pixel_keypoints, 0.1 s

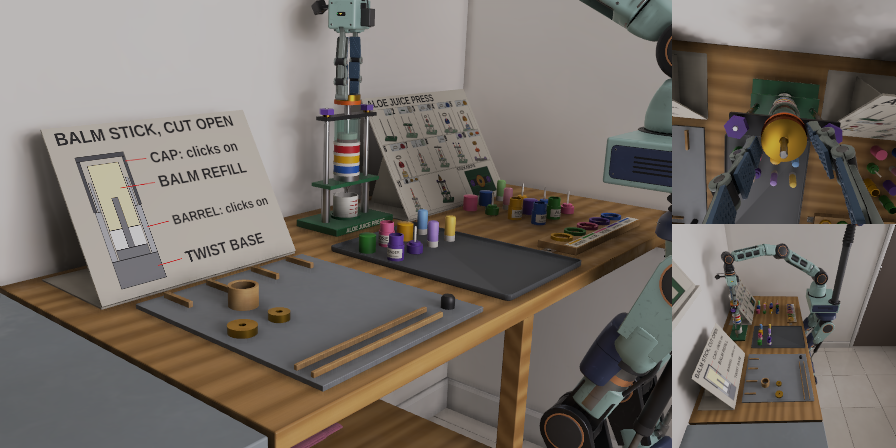R 26 -288 1619, -2 97 26, 37 -23 90, 61. Base. Camera 441, 1 -97 -26

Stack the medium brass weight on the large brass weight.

R512206499 B500500500
